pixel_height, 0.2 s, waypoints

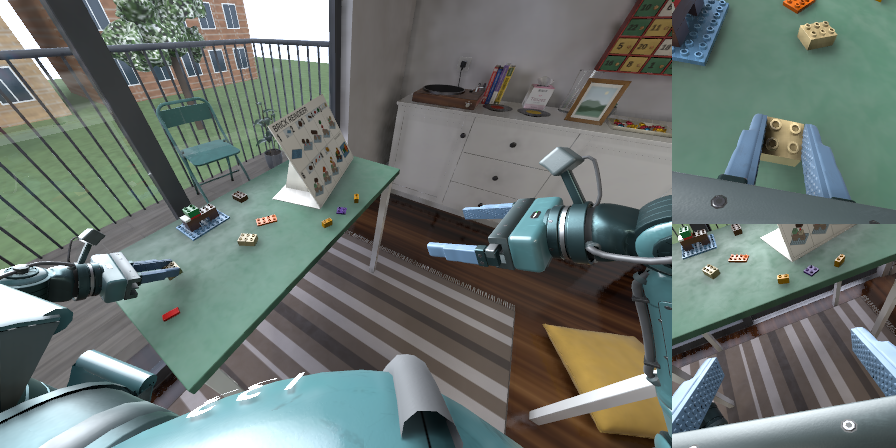R 199 256 271, -54 56 62, 73 -5 68, 110. L -401 437 331, 50 58 64, 79 0 -61, 30. Base. Camera 483, 0 67 75, 100 0 0

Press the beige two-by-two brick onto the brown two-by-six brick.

R455229227 L162252085500499500471 B500500500
